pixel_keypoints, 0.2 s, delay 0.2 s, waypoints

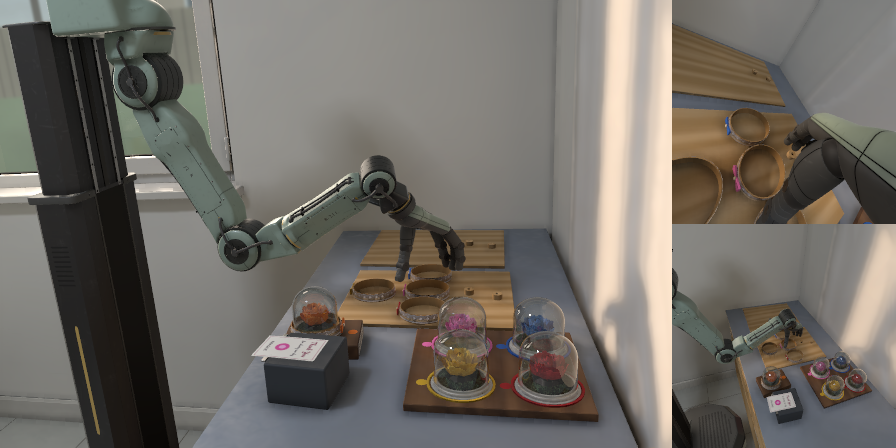R 200 99 1328, 7 96 26, 87 -19 45, 115, tips 19 -11 148, 27 123 149, 5 124 150, -16 124 145. Base. Camera 550, -8 -96 -27

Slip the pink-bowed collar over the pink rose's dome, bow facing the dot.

R586495521565581520611560522i500500500m500500500r500499500 B500500500
